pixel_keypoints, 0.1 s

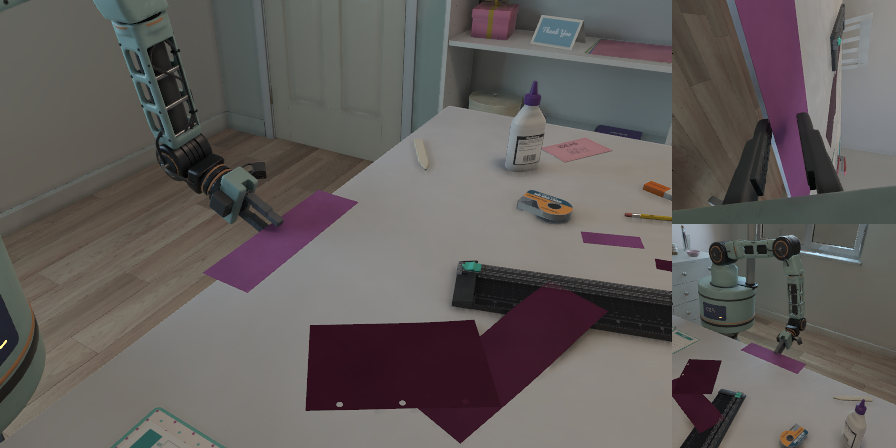R -94 14 956, 77 60 -21, 33 -66 -68, 24. Camera 511, -3 -85 -53

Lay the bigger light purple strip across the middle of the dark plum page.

R394449500443517492446505509
